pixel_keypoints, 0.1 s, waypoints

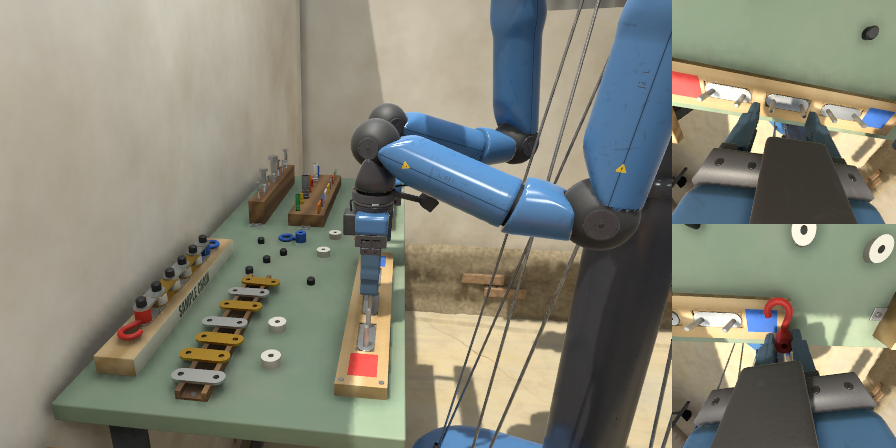R 95 16 1019, -1 93 37, -11 -37 92, 24. L 58 88 821, -1 93 36, 12 -36 93, 66. Base. Camera 452, 1 -93 -36

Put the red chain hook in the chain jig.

R541433392542528408537522385 L520494394519592384516617417 B500500500
